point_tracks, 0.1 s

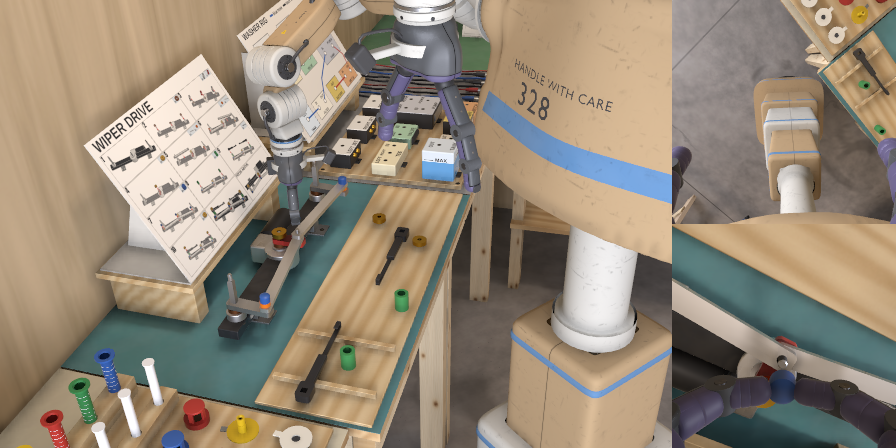R -78 -12 1496, 7 84 54, 9 53 -84, 13, tips 0 -16 129, 0 13 130. L 96 -76 828, 7 84 54, -54 -42 73, 126, tips 0 75 146, 0 -74 147. Base. Camera 915, -7 -84 -54
0: (288.1, 161.9, 1.431)
1: (294.2, 212.4, 1.510)
2: (295.0, 221.3, 1.482)
3: (0.000, -0.016, 0.129)
4: (0.000, 0.013, 0.130)
10: (423.9, 42.6, 0.764)
11: (385.1, 128.3, 0.882)
12: (470.5, 177.2, 0.775)
13: (0.000, 0.075, 0.146)
14: (0.000, -0.074, 0.147)
base: (0.000, 0.000, 0.000)

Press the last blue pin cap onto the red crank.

0: (288.8, 165.5, 1.436)
1: (295.0, 217.3, 1.509)
2: (295.5, 222.9, 1.492)
3: (0.000, -0.009, 0.126)
4: (0.000, 0.004, 0.125)
10: (423.8, 42.5, 0.764)
11: (385.1, 128.3, 0.882)
12: (470.5, 177.1, 0.775)
